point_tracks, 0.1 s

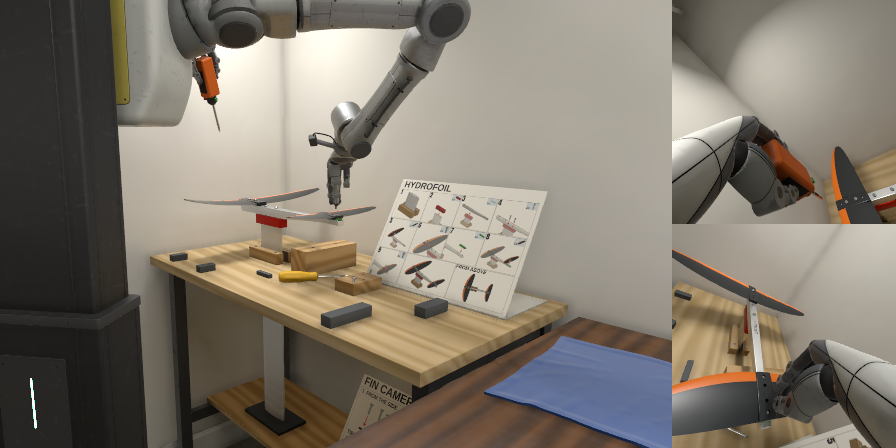R -1 -66 1386, -1 98 22, -12 -22 97, 3, tips 17 41 135, 26 58 136, 7 61 136, -11 44 69. L -368 -419 1485, 15 84 52, -54 51 -67, 36, tips 14 -25 134, 26 -76 136, 7 -77 136, -12 -68 132. Base. Camera 391, 0 -99 -17
0: (335.2, 152.8, 1.361)
1: (335.1, 199.0, 1.375)
2: (334.1, 197.5, 1.398)
3: (0.017, 0.041, 0.135)
4: (0.026, 0.058, 0.136)
5: (0.007, 0.061, 0.136)
6: (-0.011, 0.044, 0.069)
10: (193.2, 31.9, 1.423)
11: (198.4, 78.7, 1.467)
12: (212.2, 72.4, 1.504)
13: (0.014, -0.025, 0.134)
14: (0.026, -0.076, 0.136)
15: (0.007, -0.077, 0.136)
16: (-0.012, -0.068, 0.132)
base: (0.000, 0.000, 0.000)

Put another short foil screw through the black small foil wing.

0: (334.8, 154.1, 1.361)
1: (334.7, 200.2, 1.378)
2: (333.8, 198.8, 1.397)
3: (0.017, 0.043, 0.134)
4: (0.025, 0.057, 0.136)
5: (0.007, 0.060, 0.135)
6: (-0.011, 0.044, 0.068)
10: (193.0, 31.0, 1.420)
11: (200.1, 77.0, 1.469)
12: (210.2, 72.4, 1.496)
13: (0.021, -0.061, 0.121)
14: (0.023, -0.057, 0.130)
15: (0.006, -0.061, 0.129)
16: (-0.011, -0.068, 0.132)
